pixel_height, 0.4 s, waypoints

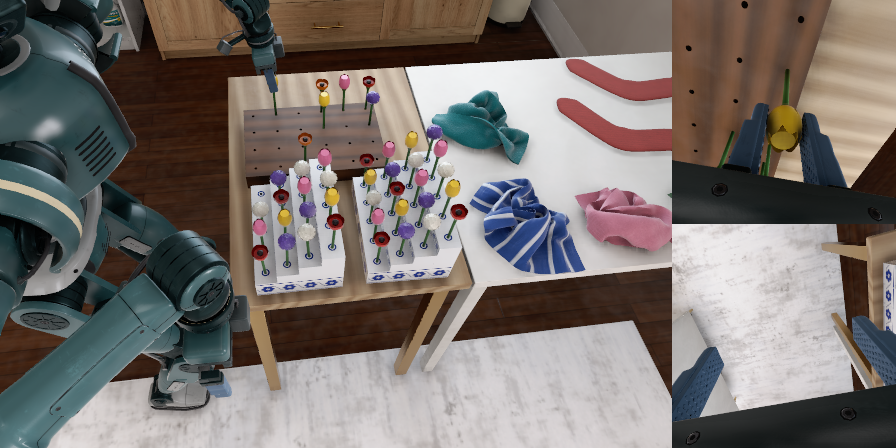R -129 627 223, 0 100 0, -12 0 99, 110. L -129 794 948, 14 99 1, -13 1 99, 27. Base. Camera 945, 3 83 56, 100 -3 0

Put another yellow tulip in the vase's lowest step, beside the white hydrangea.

R222344318 L270069189500500500490 B500500500
